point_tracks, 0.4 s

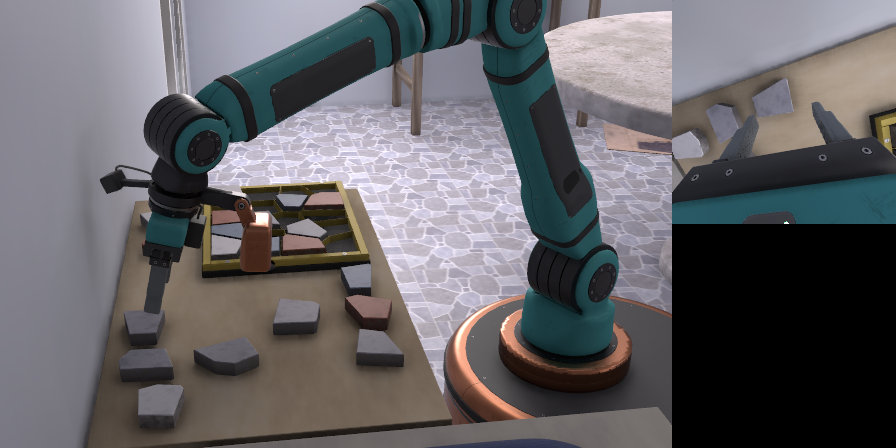R -240 86 1178, -24 89 40, -4 -42 91, 75. Camera 1423, -1 -91 -41
0: (171.8, 207.6, 1.131)
1: (151.6, 305.0, 1.135)
2: (162.0, 270.6, 1.222)

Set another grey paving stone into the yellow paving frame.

0: (164.3, 222.1, 1.122)
1: (141.1, 319.8, 1.125)
2: (152.8, 284.7, 1.212)
